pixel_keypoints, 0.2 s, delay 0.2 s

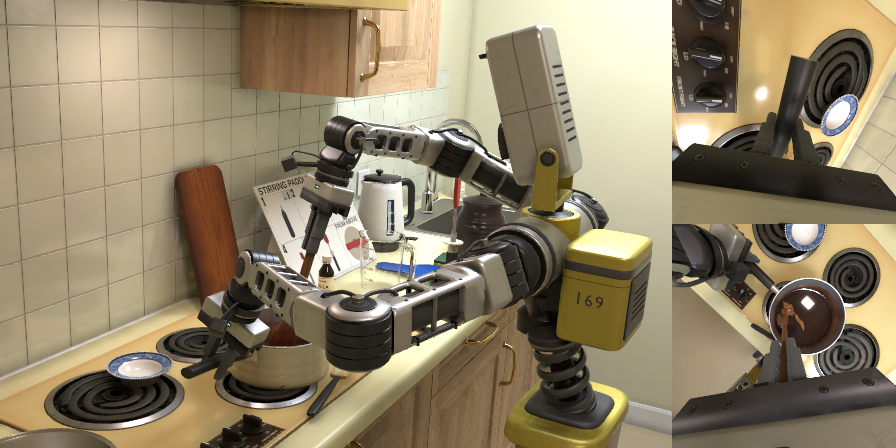R -46 38 1437, -30 94 14, -45 -27 85, 9. L -209 244 1350, -41 82 41, -76 -55 34, 23. Base. Camera 673, 4 -97 -25

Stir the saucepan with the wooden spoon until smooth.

R494437500476532503472527498 L402630501370701500386721502 B500500500
